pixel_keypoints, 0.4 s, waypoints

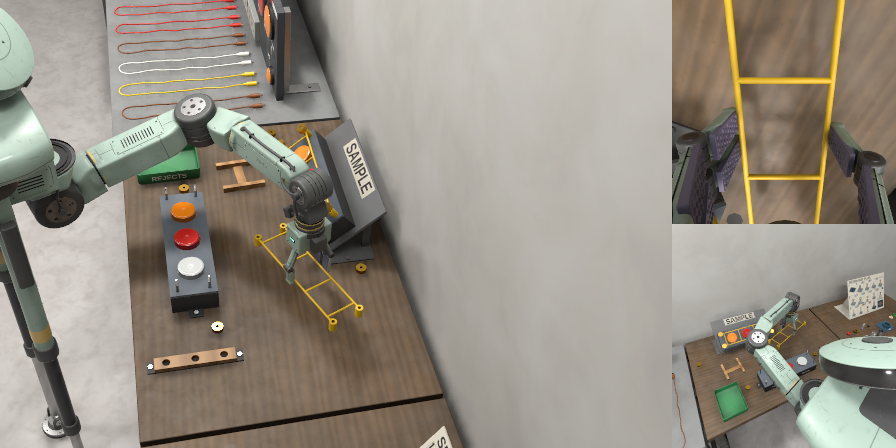R -65 104 1838, -6 72 70, -81 37 -45, 76. Base. Camera 1423, 6 -72 -70

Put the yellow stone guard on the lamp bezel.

R458462469473512469439533472 B500500500
